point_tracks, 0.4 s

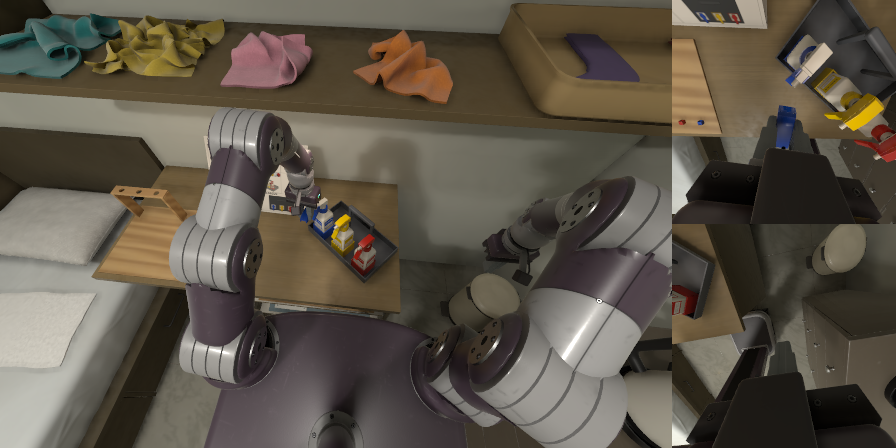R 404 111 674, 0 54 84, 99 9 -6, 0. L -97 -33 830, -1 56 83, 96 25 -15, 22. Base. Camera 916, 0 -55 -84
0: (514.7, 243.4, 0.574)
1: (484.2, 264.7, 0.675)
2: (492.0, 265.4, 0.674)
10: (301.5, 188.1, 0.730)
11: (311.2, 214.5, 0.827)
12: (299.0, 211.4, 0.833)
base: (0.000, 0.000, 0.000)

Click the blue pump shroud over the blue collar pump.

0: (514.7, 243.3, 0.574)
1: (484.1, 264.6, 0.676)
2: (492.0, 265.3, 0.674)
10: (324.3, 170.3, 0.768)
11: (327.4, 197.5, 0.864)
12: (323.1, 194.4, 0.872)
